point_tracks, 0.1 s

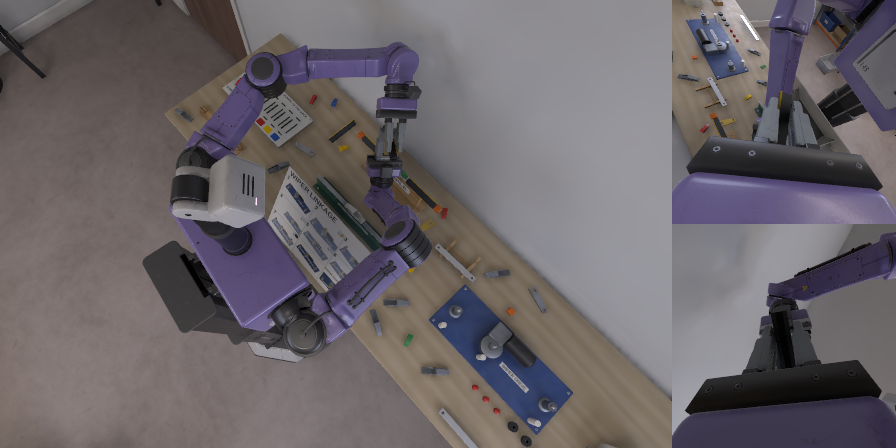R 144 -248 1047, 6 -81 -58, -99 2 -12, 27. L 152 -201 998, -3 97 26, -99 0 -13, 19. Base. Camera 2102, -1 -31 -95
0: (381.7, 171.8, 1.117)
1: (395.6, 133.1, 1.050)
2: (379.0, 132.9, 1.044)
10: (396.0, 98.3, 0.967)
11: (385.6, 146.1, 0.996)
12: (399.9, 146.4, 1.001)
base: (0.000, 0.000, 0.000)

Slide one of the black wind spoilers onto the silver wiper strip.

0: (381.5, 172.0, 1.117)
1: (398.1, 133.4, 1.050)
2: (376.1, 133.1, 1.043)
10: (396.0, 98.2, 0.967)
11: (389.0, 146.2, 0.997)
12: (396.4, 146.3, 0.999)
